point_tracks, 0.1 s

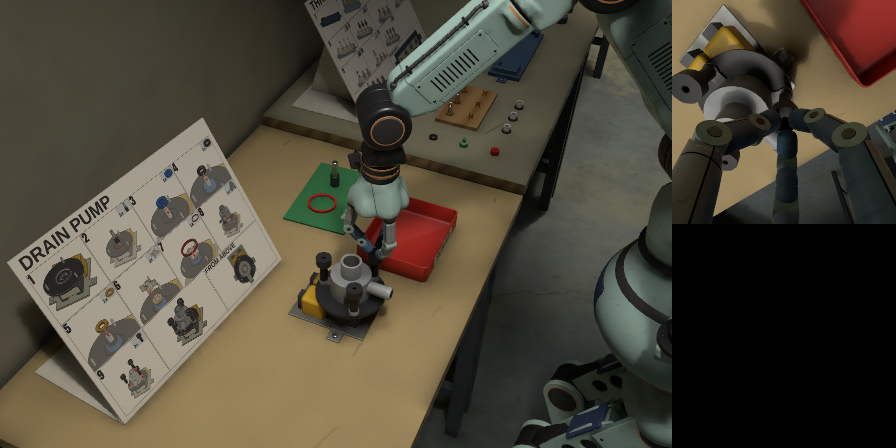R 65 36 1250, -1 76 66, 99 8 -8, 9, tips 0 -11 147, 11 7 148, -10 9 148. Base. Camera 976, 1 -76 -65
0: (378.0, 187.7, 1.172)
1: (365.9, 244.2, 1.251)
2: (383.3, 245.6, 1.249)
3: (0.000, -0.011, 0.147)
4: (0.011, 0.007, 0.148)
5: (-0.010, 0.009, 0.148)
base: (0.000, 0.000, 0.000)

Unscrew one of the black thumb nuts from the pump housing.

0: (378.8, 187.4, 1.171)
1: (365.9, 243.8, 1.251)
2: (384.4, 245.3, 1.249)
4: (0.012, 0.006, 0.148)
5: (-0.010, 0.008, 0.148)
